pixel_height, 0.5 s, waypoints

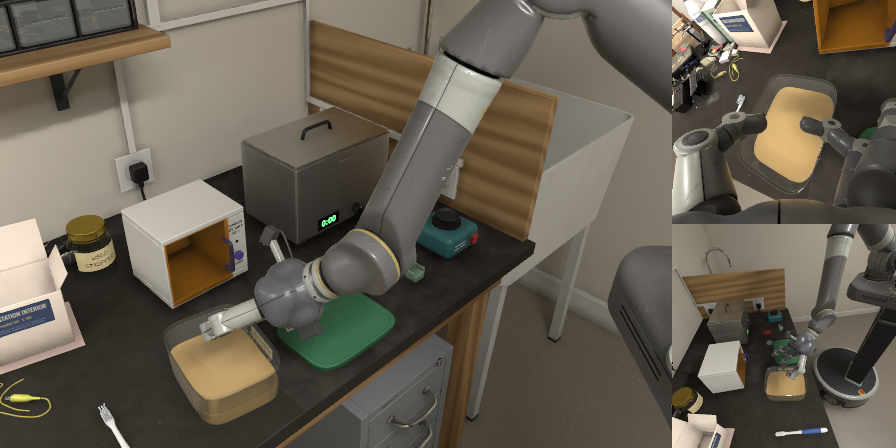R -151 652 711, -76 63 18, 51 40 76, 40, tips 0 -33 158, 30 123 158, 0 30 160, -30 124 158. Camera 753, 1 55 84, 100 -2 0

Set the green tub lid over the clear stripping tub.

R229316118500500499499t500501500i500501499m500500500r500501499
